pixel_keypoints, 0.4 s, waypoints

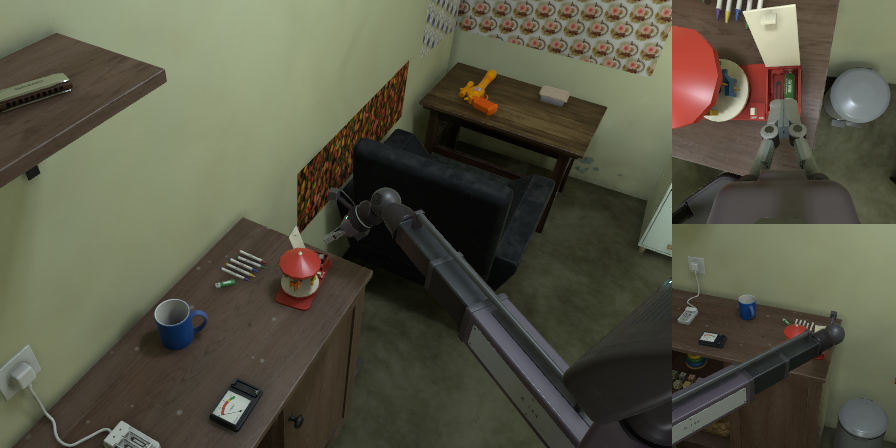R -19 38 1544, -71 45 53, 27 -53 81, 0. Camera 1163, 5 -74 -67

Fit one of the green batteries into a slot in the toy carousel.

R530486499492518495494512495
